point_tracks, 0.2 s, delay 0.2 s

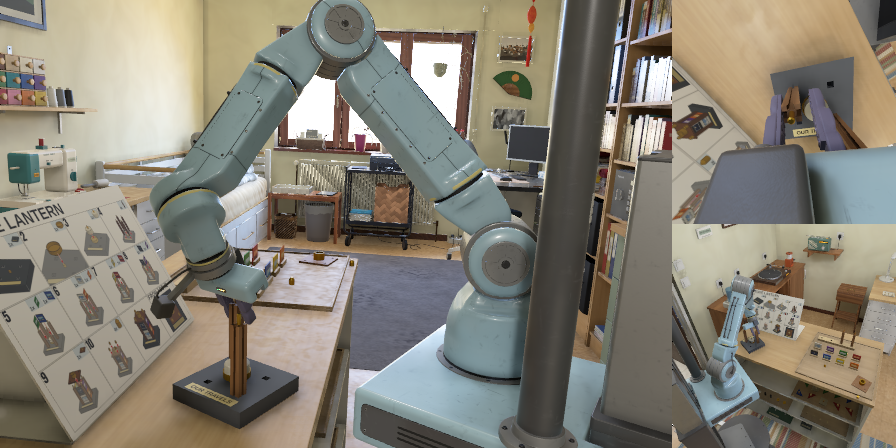R -157 133 838, 21 80 55, 84 14 -53, 25. Base. Camera 413, 4 -98 -19
0: (205.6, 248.5, 0.771)
1: (221.7, 306.3, 0.849)
2: (243.6, 313.0, 0.826)
base: (0.000, 0.000, 0.000)

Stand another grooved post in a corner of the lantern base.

0: (205.2, 235.8, 0.768)
1: (221.4, 295.0, 0.847)
2: (243.3, 301.3, 0.823)
